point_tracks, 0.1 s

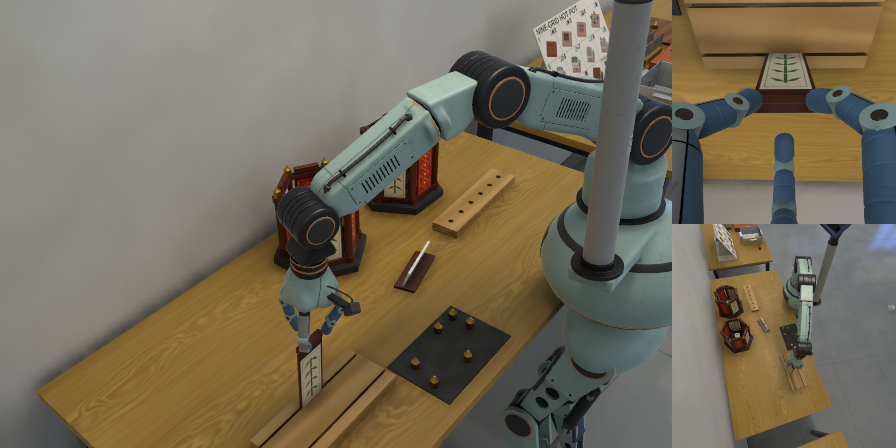R -45 185 1214, -1 78 63, -94 21 -28, 40, tips 0 -28 147, 25 14 147, -24 14 146. Base. Camera 1069, -4 -81 -59
0: (308.2, 280.1, 1.139)
1: (325.5, 326.3, 1.223)
2: (292.2, 335.2, 1.206)
3: (0.000, -0.028, 0.147)
4: (0.025, 0.014, 0.147)
5: (-0.024, 0.014, 0.146)
base: (0.000, 0.000, 0.000)

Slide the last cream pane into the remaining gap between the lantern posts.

0: (311.0, 291.1, 1.146)
1: (326.5, 335.5, 1.232)
2: (293.3, 343.9, 1.215)
3: (0.000, -0.029, 0.147)
5: (-0.024, 0.014, 0.147)
